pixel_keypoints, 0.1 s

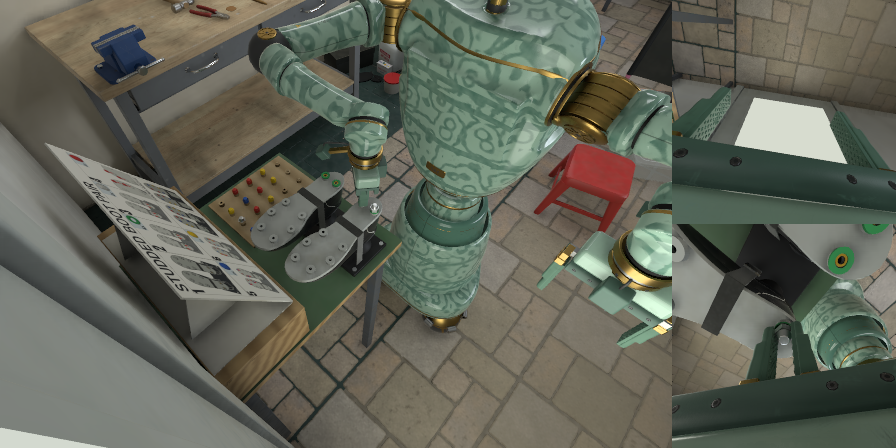R 60 -61 871, 2 58 81, -9 -81 58, 17. L 355 120 545, 3 58 82, 69 58 -43, 110. Base. Camera 830, -2 -58 -82

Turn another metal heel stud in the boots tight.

R527402499524463505527453493 L798563500792672500704580500 B500500500
